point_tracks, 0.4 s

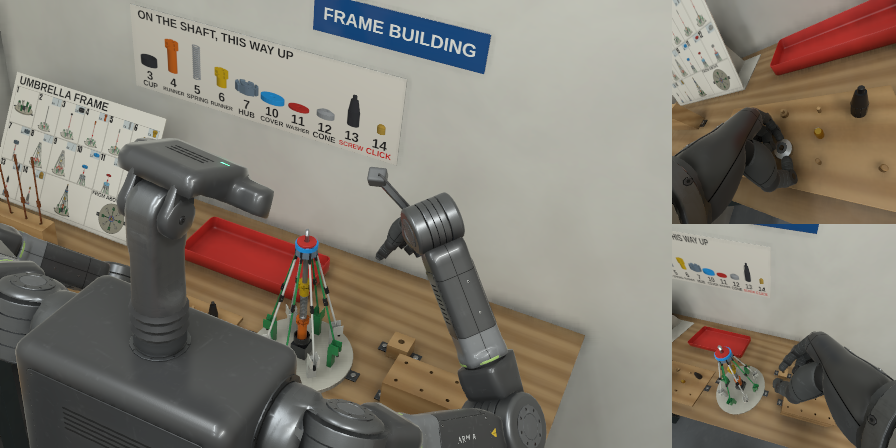R 82 40 1415, -48 52 70, 52 -48 71, 5, tips 15 32 124, 16 61 125, 6 43 74, -10 41 66, -22 40 59. L -374 200 1786, 10 79 60, 7 60 -80, 14, tips 17 -26 107, 17 -66 109, 6 -43 74, -10 -40 66, -21 -39 60. Base. Camera 1247, 6 -80 -59
0: (427.0, 208.2, 1.330)
1: (382.1, 251.7, 1.406)
2: (389.4, 244.0, 1.423)
3: (0.015, 0.032, 0.124)
4: (0.016, 0.061, 0.125)
5: (0.006, 0.043, 0.074)
6: (-0.010, 0.041, 0.066)
7: (-0.022, 0.040, 0.059)
10: (138.2, 276.2, 1.714)
11: (151.0, 326.5, 1.772)
12: (152.7, 315.1, 1.799)
13: (0.017, -0.026, 0.107)
14: (0.017, -0.066, 0.109)
15: (0.006, -0.043, 0.074)
16: (-0.010, -0.040, 0.066)
17: (-0.021, -0.039, 0.060)
base: (0.000, 0.000, 0.000)

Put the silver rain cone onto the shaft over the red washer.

0: (426.8, 208.1, 1.331)
1: (382.0, 251.6, 1.406)
2: (389.3, 243.9, 1.424)
3: (0.015, 0.033, 0.124)
7: (-0.021, 0.040, 0.059)
10: (138.2, 276.6, 1.714)
11: (151.4, 324.4, 1.778)
12: (152.4, 317.7, 1.794)
13: (0.017, -0.029, 0.105)
14: (0.018, -0.061, 0.105)
15: (0.006, -0.043, 0.071)
16: (-0.010, -0.040, 0.063)
17: (-0.021, -0.039, 0.057)
